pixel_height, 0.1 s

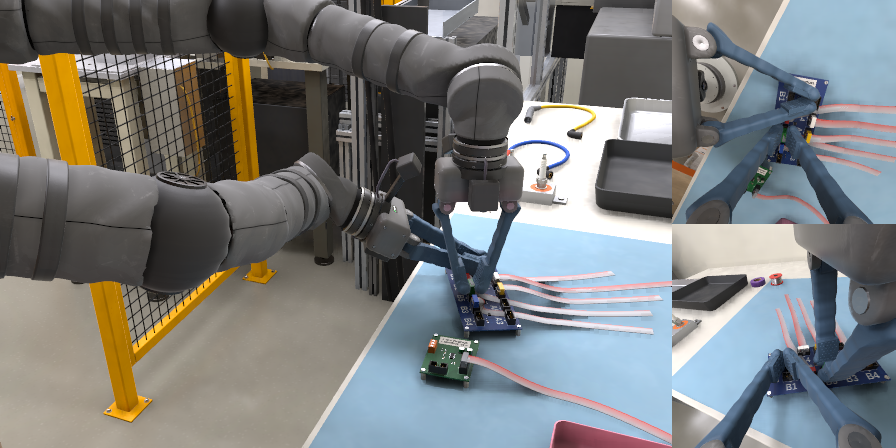R 176 476 826, 88 47 1, 1 0 -100, 0. L 159 468 767, -1 100 -4, 100 1 1, 5. Camera 505, -1 44 90, 100 3 0

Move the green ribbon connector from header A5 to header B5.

R473278005500500504500 L471288024500500497495
